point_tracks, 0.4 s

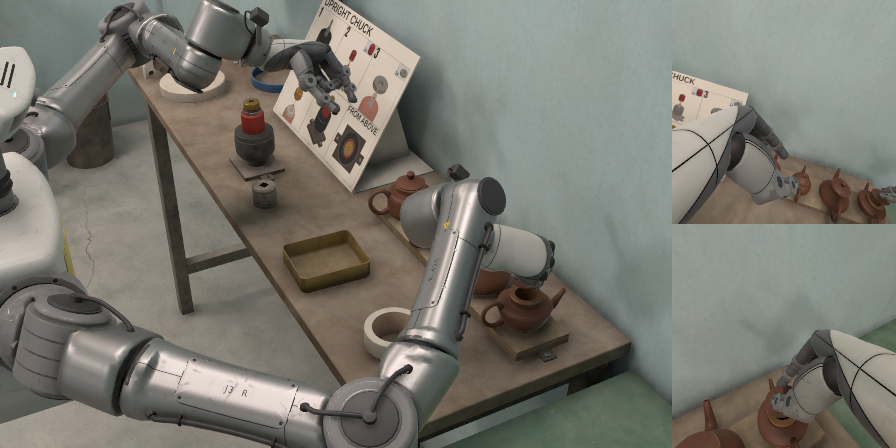R 293 68 1295, 27 37 89, 92 17 -35, 2, tips 16 37 134, 18 62 136, 7 48 67, -11 46 61. L 9 -203 1399, 61 79 0, -60 46 -65, 15, tips 15 -28 134, 16 -73 135, 7 -47 80, -11 -43 71. Base. Camera 1766, -3 -83 -56
0: (522.1, 240.0, 1.189)
1: (520.8, 266.4, 1.299)
2: (535.6, 269.2, 1.291)
3: (0.016, 0.037, 0.134)
4: (0.018, 0.062, 0.136)
5: (0.007, 0.048, 0.067)
6: (-0.011, 0.046, 0.061)
10: (296.0, 41.0, 1.399)
11: (334.2, 103.0, 1.387)
12: (347.0, 95.1, 1.410)
13: (0.015, -0.028, 0.134)
14: (0.016, -0.073, 0.135)
15: (0.007, -0.047, 0.080)
16: (-0.011, -0.043, 0.071)
base: (0.000, 0.000, 0.000)

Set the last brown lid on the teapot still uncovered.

0: (522.8, 240.9, 1.188)
1: (522.3, 267.4, 1.299)
2: (535.5, 269.9, 1.292)
3: (0.017, 0.048, 0.131)
4: (0.019, 0.051, 0.132)
10: (295.9, 40.9, 1.399)
11: (334.1, 103.0, 1.387)
12: (346.9, 95.1, 1.410)
